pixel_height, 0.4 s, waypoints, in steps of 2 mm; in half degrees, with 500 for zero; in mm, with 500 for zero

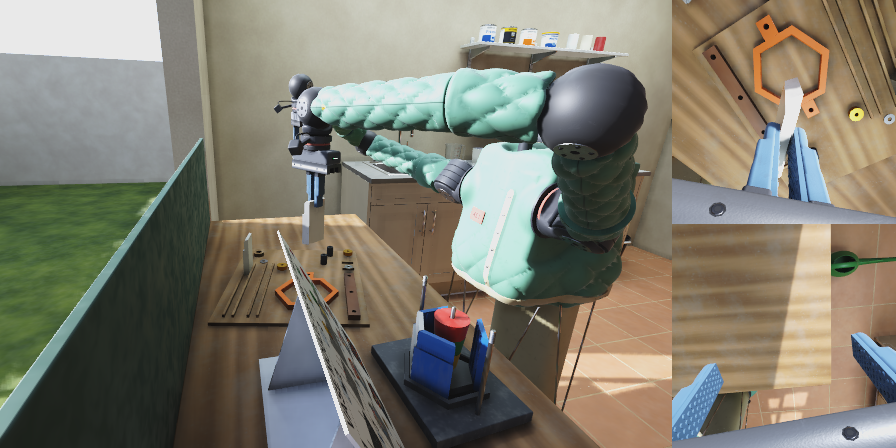R -126 169 1403, 0 100 0, -38 0 92, 110. L -41 228 835, 0 100 0, -76 0 65, 9. Camera 1344, 1 32 95, 100 -3 0

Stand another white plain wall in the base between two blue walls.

R300145587500500500500 L350202566500551499491
